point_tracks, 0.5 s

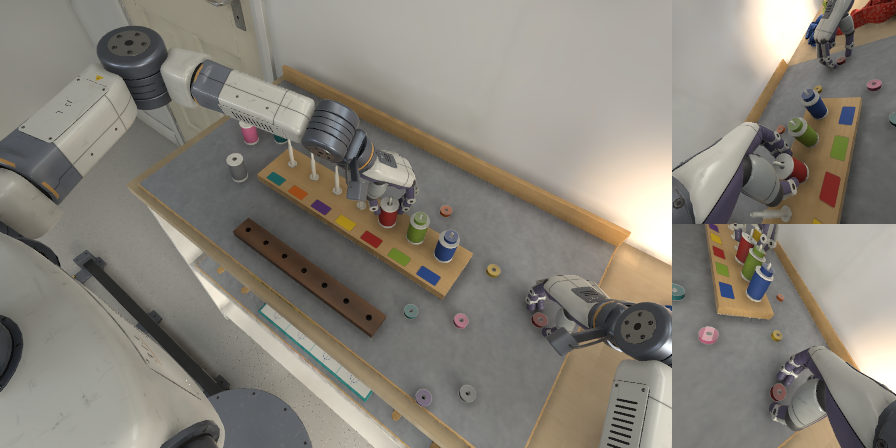R 357 162 667, 2 57 82, -11 -82 57, 32, tips 15 23 124, 23 71 126, 7 71 126, -10 40 66, -21 39 59. L 101 -33 736, 2 57 82, -98 17 -9, 28, tips 16 -24 124, 24 -67 126, 6 -67 125, -10 -43 56, -22 -42 51. Camera 672, -2 -57 -82
0: (576.1, 286.9, 0.568)
1: (547.9, 331.7, 0.652)
2: (535.5, 302.7, 0.682)
3: (0.015, 0.023, 0.124)
4: (0.023, 0.071, 0.126)
5: (0.007, 0.071, 0.126)
6: (-0.010, 0.040, 0.066)
7: (-0.021, 0.039, 0.059)
10: (394.7, 161.9, 0.638)
11: (376.0, 207.9, 0.734)
12: (400.3, 203.8, 0.739)
13: (0.016, -0.024, 0.124)
14: (0.024, -0.067, 0.126)
15: (0.006, -0.067, 0.125)
16: (-0.010, -0.043, 0.056)
17: (-0.022, -0.042, 0.051)

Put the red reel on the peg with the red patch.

0: (576.2, 286.9, 0.568)
1: (545.7, 326.3, 0.657)
2: (537.7, 307.6, 0.677)
3: (0.015, 0.032, 0.125)
4: (0.023, 0.060, 0.126)
5: (0.007, 0.060, 0.126)
6: (-0.010, 0.041, 0.065)
10: (395.1, 160.3, 0.635)
11: (374.3, 207.0, 0.731)
12: (402.5, 202.3, 0.736)
13: (0.016, -0.019, 0.125)
14: (0.024, -0.071, 0.126)
15: (0.006, -0.072, 0.125)
16: (-0.011, -0.043, 0.056)
17: (-0.021, -0.041, 0.051)
